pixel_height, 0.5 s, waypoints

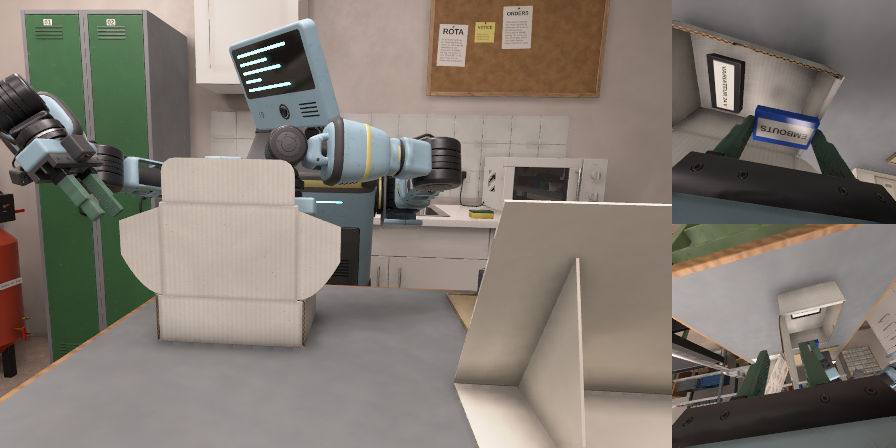R -361 88 671, 65 76 -5, 7 1 100, 41. L -90 191 727, -1 98 -20, 100 0 -3, 77. Base. Camera 300, 0 15 99, 100 -2 0

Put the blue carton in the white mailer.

R103208213 L269266110500502500490 B500500500
